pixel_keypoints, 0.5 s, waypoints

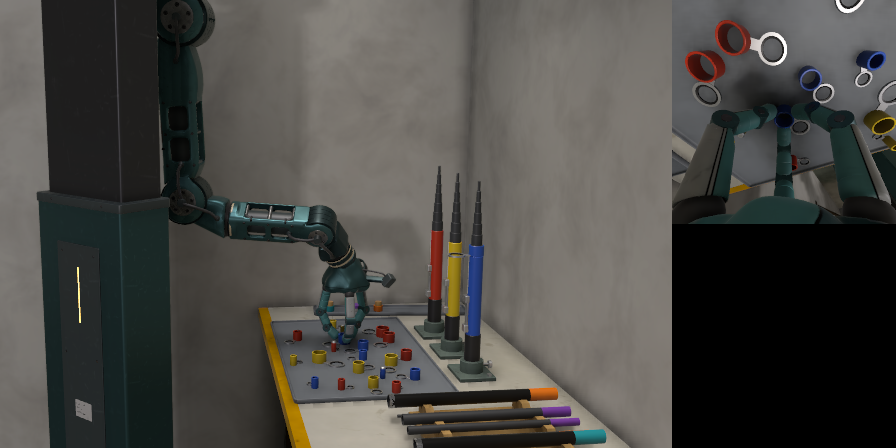R 18 224 1757, -1 98 17, -75 11 -65, 22, tips 0 -19 152, 17 10 152, -17 10 152. Base. Camera 548, 1 -99 -17

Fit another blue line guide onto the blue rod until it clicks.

R513546493516630490507634496t500505498i494497497m506497497 B500500500
